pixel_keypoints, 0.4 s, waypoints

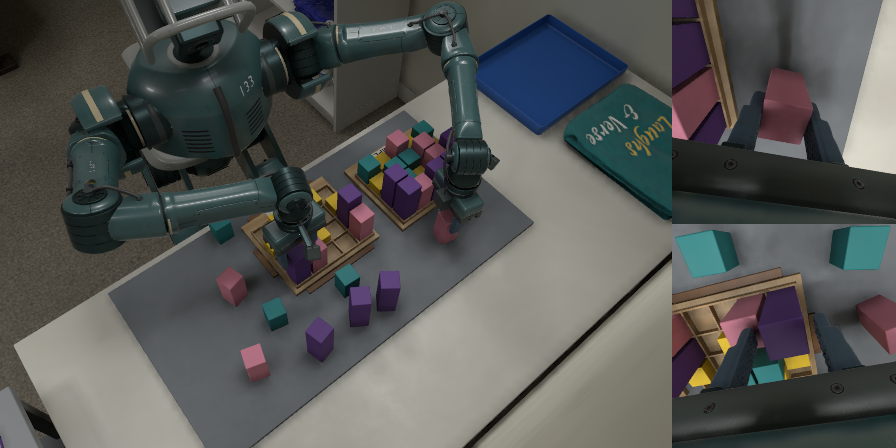R -76 56 1086, -1 54 84, -78 52 -34, 57. L 240 -9 1180, -1 54 84, 42 77 -48, 38. Base. Camera 1075, 1 -53 -85

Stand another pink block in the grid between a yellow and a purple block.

R444497441467534446431565447 L614378394606445412600434397 B500500500
